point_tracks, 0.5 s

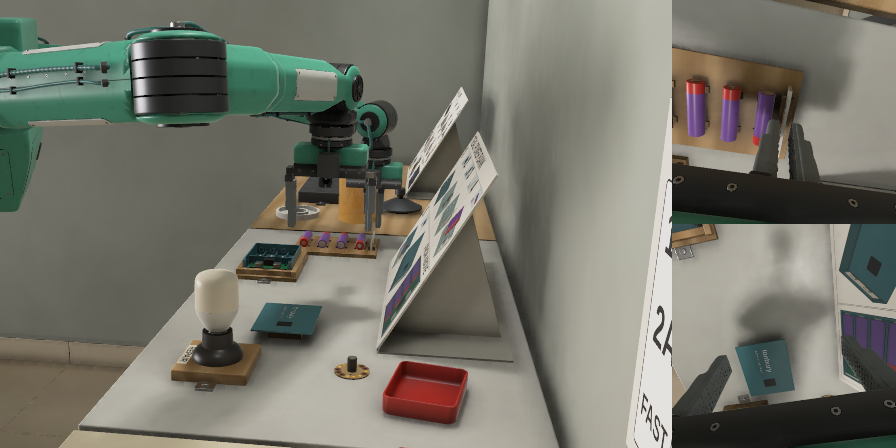R -9 -5 1235, -2 97 25, 99 5 -11, 110. L 76 -6 1607, -2 96 26, 99 5 -11, 10. Camera 460, 2 -97 -25
0: (330.7, 144.0, 1.204)
1: (288.3, 217.7, 1.242)
2: (370.3, 221.9, 1.228)
10: (373.8, 162.4, 1.575)
11: (379.5, 220.5, 1.605)
12: (364.7, 219.8, 1.608)

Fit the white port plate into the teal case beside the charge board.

0: (330.7, 143.9, 1.205)
1: (288.3, 217.6, 1.242)
2: (370.3, 221.8, 1.228)
10: (374.0, 173.9, 1.574)
11: (379.6, 231.9, 1.604)
12: (364.8, 231.1, 1.607)
